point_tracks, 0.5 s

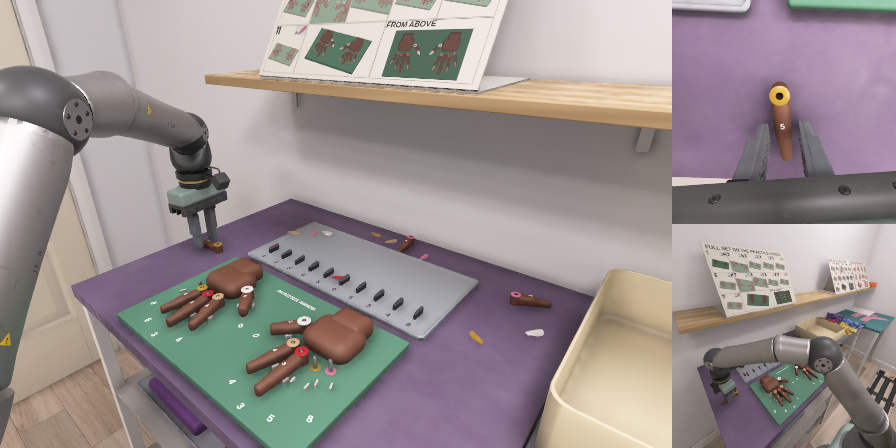R -278 30 879, 2 91 42, -55 36 -75, 27. Base. Camera 414, -2 -91 -42
0: (195.1, 183.5, 0.829)
1: (212.8, 232.9, 0.897)
2: (195.6, 241.3, 0.862)
base: (0.000, 0.000, 0.000)

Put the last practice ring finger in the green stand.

0: (195.6, 185.9, 0.831)
1: (208.4, 237.2, 0.889)
2: (201.1, 240.9, 0.874)
